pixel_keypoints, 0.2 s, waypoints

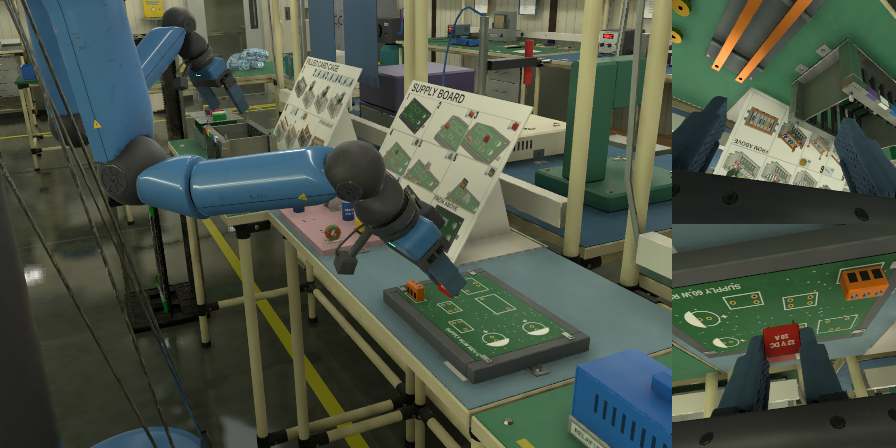R 154 76 898, 59 63 51, -42 -30 86, 29. L -259 -285 1548, 37 67 65, -76 -18 62, 94. Camera 468, -4 -94 -34

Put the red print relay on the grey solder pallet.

R573524480625611490616602464 L367260500
